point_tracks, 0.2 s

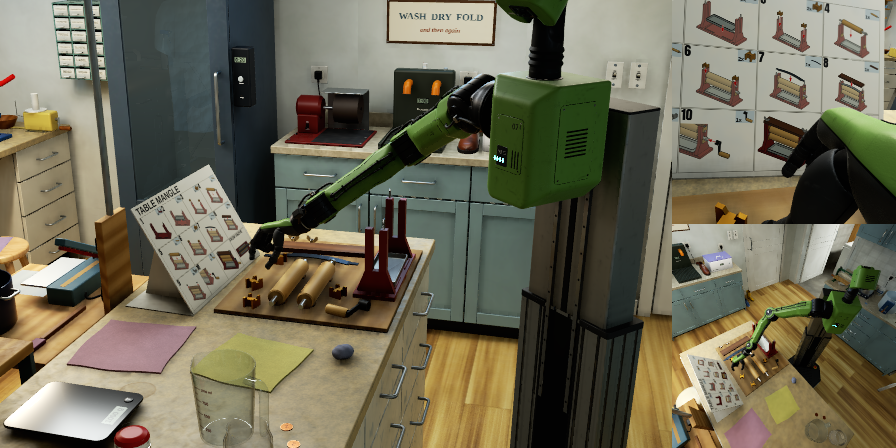R -201 95 2163, -40 91 5, -74 -36 57, 29, tips 15 16 124, 14 77 125, 7 44 74, -10 41 66. Base. Camera 889, -1 -94 -34
0: (277.7, 217.5, 2.157)
1: (266.1, 262.3, 2.149)
2: (253.3, 255.2, 2.177)
3: (0.015, 0.016, 0.124)
4: (0.014, 0.077, 0.125)
5: (0.007, 0.044, 0.074)
6: (-0.010, 0.041, 0.066)
base: (0.000, 0.000, 0.000)

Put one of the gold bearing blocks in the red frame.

0: (281.6, 222.3, 2.162)
1: (267.9, 266.0, 2.138)
2: (255.9, 260.0, 2.171)
5: (0.007, 0.044, 0.073)
6: (-0.010, 0.041, 0.065)
